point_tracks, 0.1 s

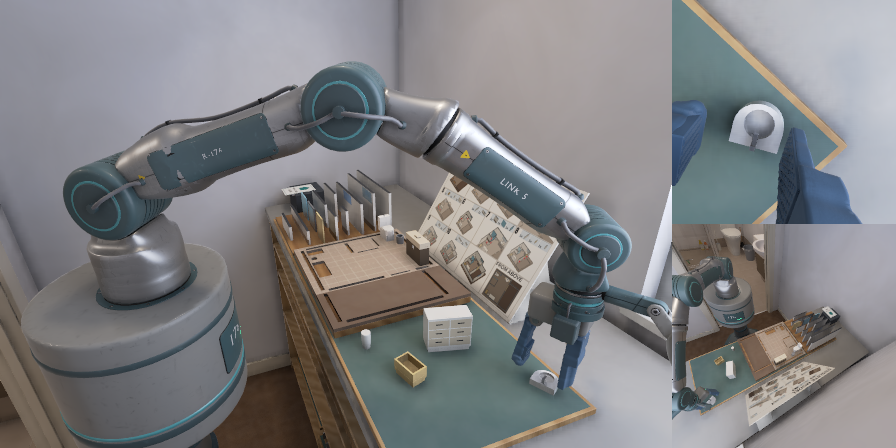R 362 245 656, 7 91 41, 70 25 -67, 55. Base. Camera 562, -7 -91 -41
0: (572.9, 314.2, 0.607)
1: (536.2, 364.0, 0.681)
2: (585.9, 387.3, 0.631)
base: (0.000, 0.000, 0.000)

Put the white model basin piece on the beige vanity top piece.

0: (570.1, 322.5, 0.614)
1: (534.0, 370.9, 0.688)
2: (583.1, 394.5, 0.638)
